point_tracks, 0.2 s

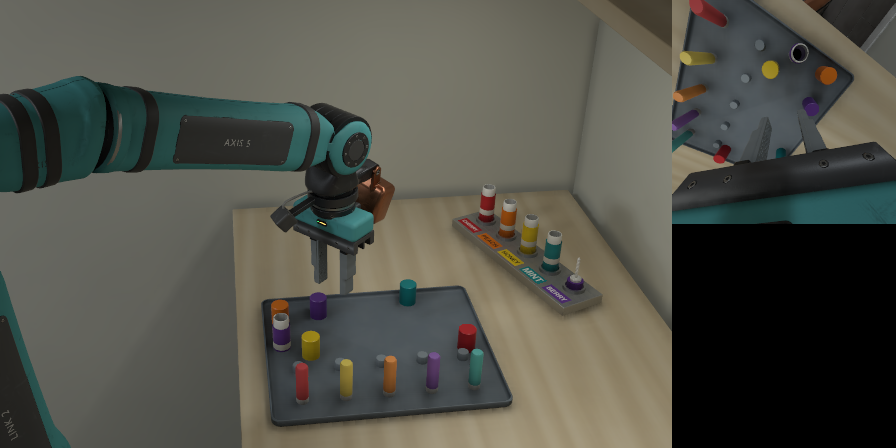R -4 81 1282, 1 86 51, -78 -31 55, 37. Camera 823, 0 -86 -51
0: (331.9, 206.6, 1.221)
1: (348.0, 285.3, 1.266)
2: (317.5, 271.6, 1.298)

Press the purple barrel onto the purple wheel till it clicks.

0: (288.7, 221.2, 1.202)
1: (305.2, 301.0, 1.247)
2: (276.3, 285.8, 1.279)
